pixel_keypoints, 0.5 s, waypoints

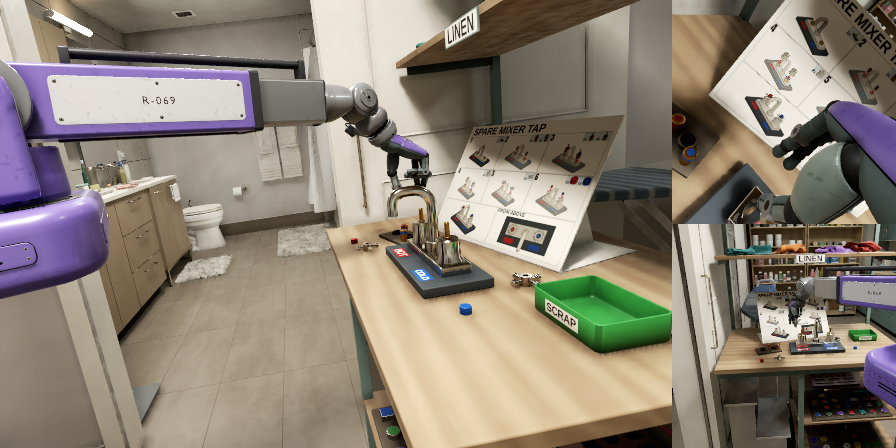R 167 -77 922, 13 97 22, 92 -20 33, 35, tips 15 25 124, 24 76 124, 7 72 125, -8 31 78, -18 33 70. Base. Camera 304, -13 -97 -22

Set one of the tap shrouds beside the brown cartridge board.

R578378457566465459599456459t500485498i499508500m500512498r500500500l501500500 B500500500
